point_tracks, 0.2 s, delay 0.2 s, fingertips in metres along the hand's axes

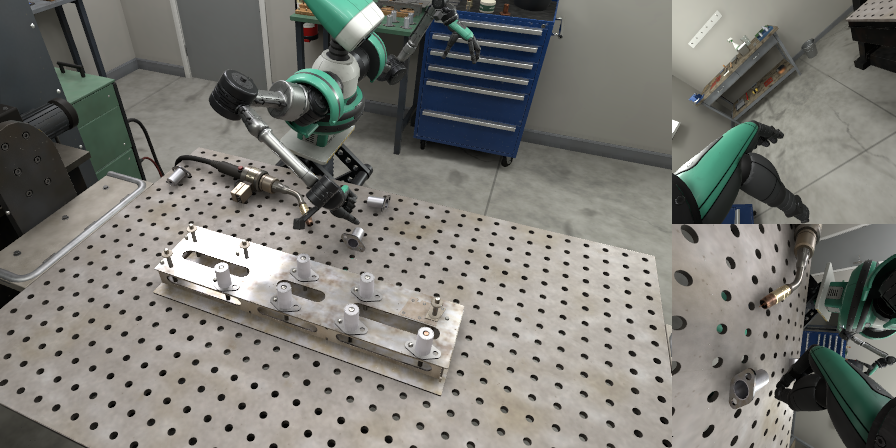R 50 -11 1310, 65 53 55, -32 -46 83, 0, tips 14 42 125, 16 53 126, 6 44 71, -10 40 63, -21 40 56. L 475 -639 1825, 0 77 64, -92 -25 30, 96, tips 15 12 123, 21 -106 124, 4 -106 125, -13 -107 122, -28 -104 102. Base. Camera 916, 0 -77 -64
0: (324.5, 194.6, 1.244)
1: (354.4, 220.7, 1.302)
2: (351.8, 217.4, 1.318)
3 thumb: (0.014, 0.042, 0.125)
4 index: (0.016, 0.053, 0.126)
5 middle: (0.006, 0.044, 0.071)
6 ring: (-0.010, 0.040, 0.063)
7 little: (-0.021, 0.040, 0.056)
10: (463.8, 25.0, 1.748)
11: (443.5, 55.0, 1.842)
12: (473.5, 59.5, 1.807)
13 thumb: (0.015, 0.012, 0.123)
14 index: (0.021, -0.106, 0.124)
15 middle: (0.004, -0.106, 0.125)
16 ring: (-0.013, -0.107, 0.122)
17 little: (-0.028, -0.104, 0.102)
base: (0.000, 0.000, 0.000)

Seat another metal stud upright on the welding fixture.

0: (317.5, 203.2, 1.265)
1: (352.9, 225.0, 1.308)
2: (351.8, 220.9, 1.324)
3 thumb: (0.015, 0.043, 0.124)
4 index: (0.017, 0.051, 0.125)
6 ring: (-0.010, 0.041, 0.064)
7 little: (-0.021, 0.040, 0.057)
